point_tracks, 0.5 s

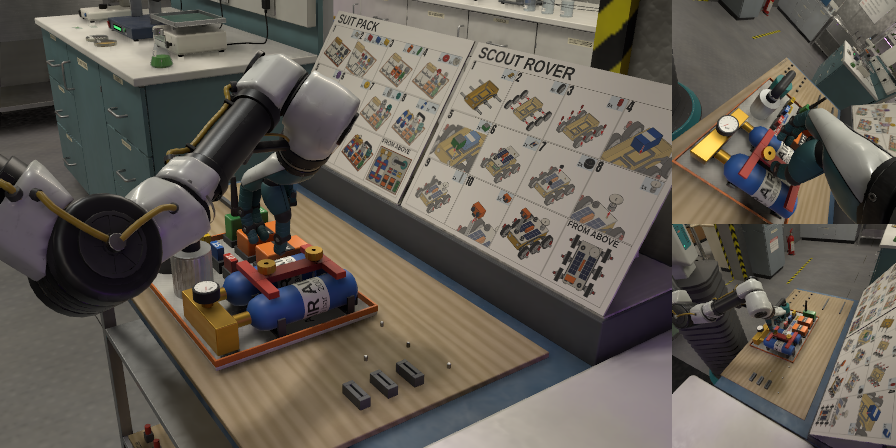R -91 20 971, 1 91 42, -63 -32 71, 33, tips 15 23 125, 24 71 125, 7 71 125, -10 40 66, -22 40 59. Base. Camera 535, 0 -91 -42
0: (263.4, 153.7, 0.921)
1: (278.8, 244.5, 0.952)
2: (256.7, 231.5, 0.989)
3: (0.015, 0.023, 0.125)
4: (0.024, 0.071, 0.125)
5: (0.007, 0.071, 0.125)
6: (-0.010, 0.040, 0.066)
7: (-0.022, 0.040, 0.059)
base: (0.000, 0.000, 0.000)

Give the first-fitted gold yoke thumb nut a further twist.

0: (261.2, 162.3, 0.924)
1: (279.6, 251.1, 0.959)
2: (251.3, 240.4, 0.989)
3: (0.015, 0.024, 0.125)
7: (-0.021, 0.040, 0.059)
